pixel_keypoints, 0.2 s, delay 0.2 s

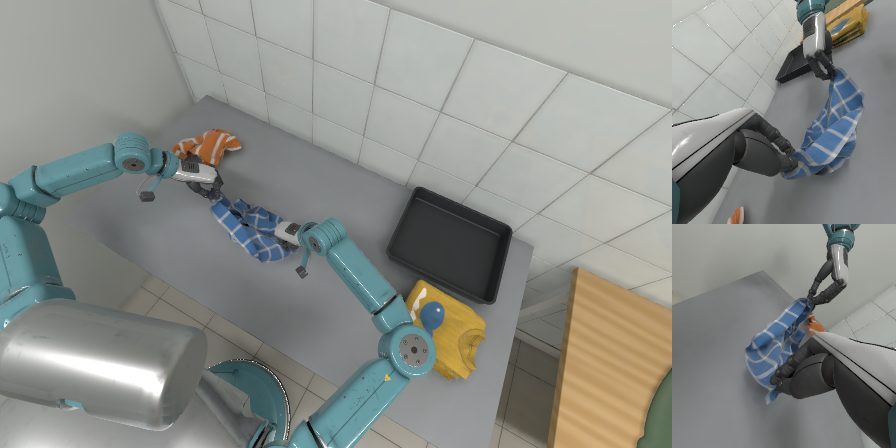R -132 64 858, -11 45 89, -78 -59 20, 0, tips 10 44 124, 22 46 124, 5 52 127. L -343 -82 852, -2 46 89, -95 27 -16, 0, tips 17 -40 125, 21 -54 126, 2 -46 124. Base. Camera 1692, 7 -47 -88

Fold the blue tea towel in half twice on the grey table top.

R469493455470525462465516462t507520491i497489494m500490495 L362397479375441482385437483t502470486i498521490m502507496
